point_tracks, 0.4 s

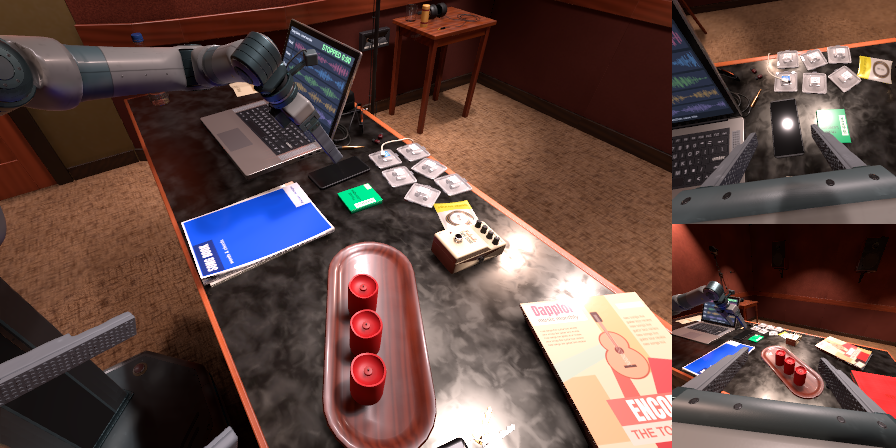R -136 127 287, 61 -31 73, 76 50 -41, 128. L -29 -185 851, 44 42 79, 54 59 -61, 98. Camera 560, -2 -71 -70
0: (-44.2, 521.7, 0.199)
1: (115.8, 325.5, 0.318)
2: (222.0, 454.5, 0.257)
10: (295.9, 110.5, 0.756)
11: (336.1, 156.4, 0.816)
12: (310.3, 133.7, 0.887)

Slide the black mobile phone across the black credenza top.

0: (-44.6, 521.9, 0.199)
1: (115.5, 325.5, 0.318)
2: (221.6, 454.6, 0.257)
10: (309.3, 129.0, 0.803)
11: (346.5, 171.5, 0.861)
12: (321.4, 148.9, 0.933)
